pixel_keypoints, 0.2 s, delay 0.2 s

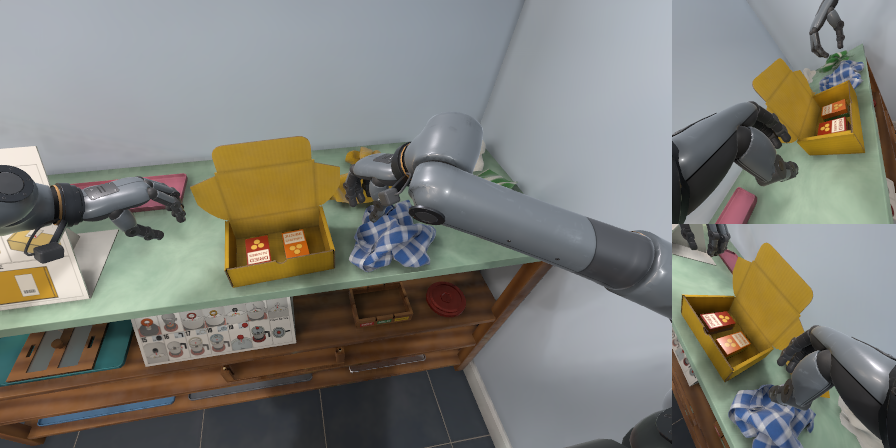R 55 -33 593, -6 63 77, -59 -64 48, 32, tips 17 22 124, 26 71 125, 6 71 125, -15 71 121. L -314 0 590, 25 47 85, -65 73 -21, 32, tips 16 -23 124, 26 -70 124, 6 -71 124, -15 -71 121. Base. Camera 1397, 0 -68 -73

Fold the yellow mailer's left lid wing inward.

R483428558492513539478492539t500500500i500500500m500500500r500500500 L287436612327499595347474585t500500500i500500500m500500500r500500500 B500500500
